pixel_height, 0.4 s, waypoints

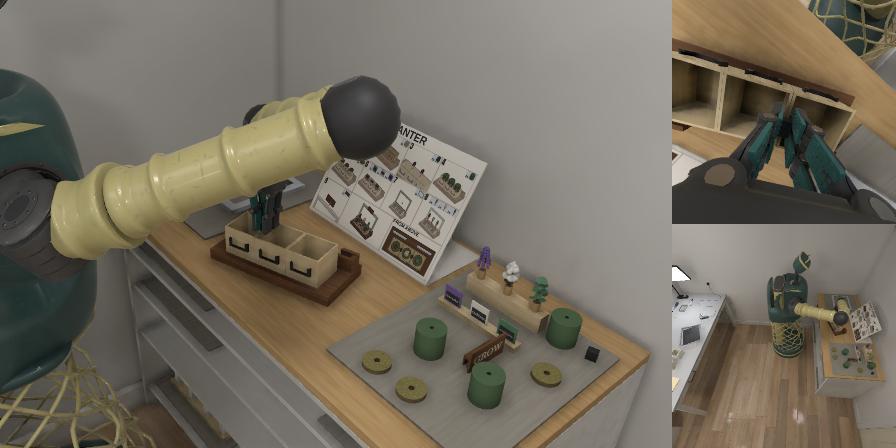R -121 800 1289, 0 100 0, -86 0 52, 14. Base. Camera 915, 2 53 85, 100 -4 0

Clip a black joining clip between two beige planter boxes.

R265224107500500500493 B501500500
